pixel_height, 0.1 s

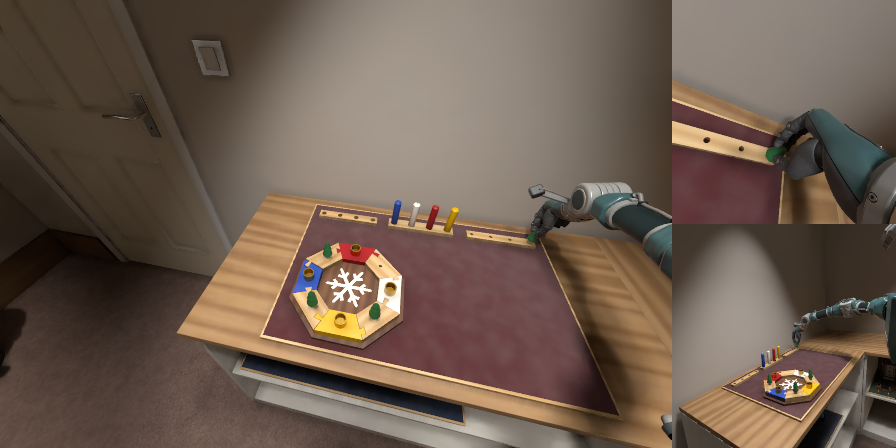R 571 534 517, 0 100 0, 46 0 89, 8, tips 15 34 124, 24 56 125, 6 59 126, -10 40 62, -21 40 56. Base. Camera 606, 0 70 72, 100 0 0

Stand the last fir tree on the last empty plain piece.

R537231072500500500492t501511496i499495498m500492497r500500497l501500498 B500500500
